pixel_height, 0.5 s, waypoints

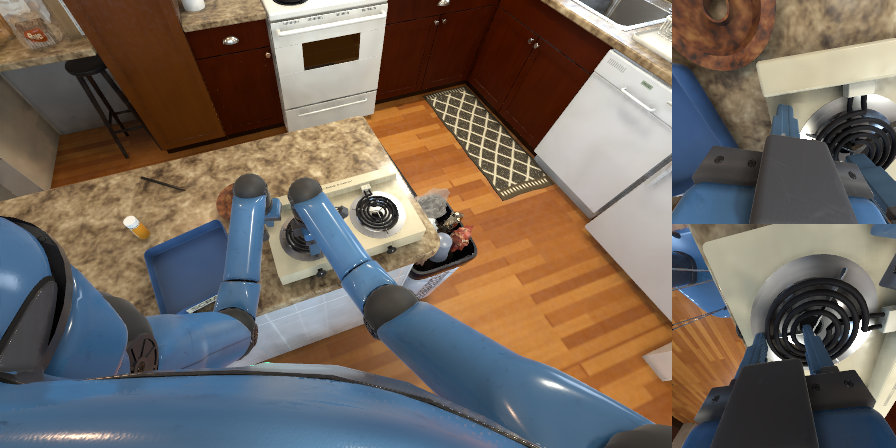R -69 766 413, 0 100 -1, -33 1 94, 52. L -200 777 489, 0 98 22, 100 0 0, 0. Base. Camera 867, 0 85 53, 100 0 0

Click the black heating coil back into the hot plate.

R310237100501500500490 L270222079499500500500 B500500500
